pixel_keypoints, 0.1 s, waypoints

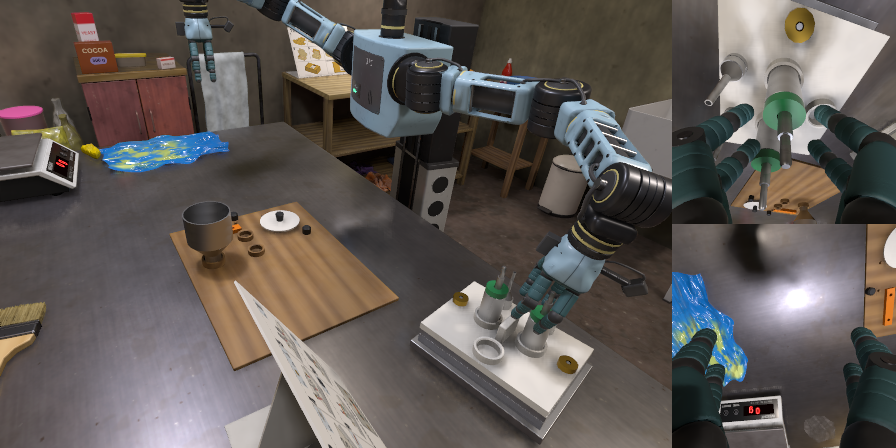R -361 -415 1104, -4 85 53, 34 51 -79, 112, tips 19 -66 131, 19 66 131, -19 66 131, -19 -66 131. L 310 129 635, -24 75 62, -54 42 -73, 51, tips 18 34 131, 19 -34 131, -19 -30 131, -19 31 131. Base. Camera 578, 4 -85 -53

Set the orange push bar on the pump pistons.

R361200500366265500370280500 L758486441704592456710563442t500493500i500507500m500505500r500494500 B500500500
